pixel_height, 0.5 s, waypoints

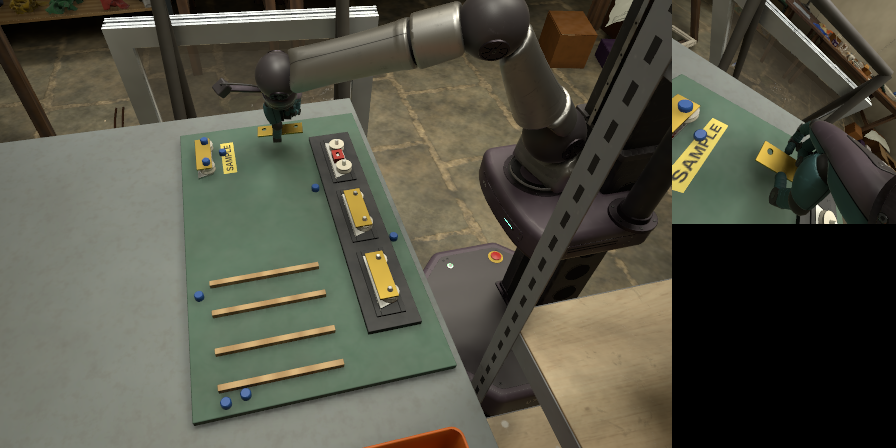R -121 680 866, 0 100 0, -9 0 100, 16, tips 17 25 107, 17 68 108, 6 45 63, -10 42 57, -22 41 51. Base. Camera 737, 1 75 66, 100 -1 0

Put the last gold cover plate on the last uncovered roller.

R295135058501551499485t500507497i501493497m500500500r500500500l501500500
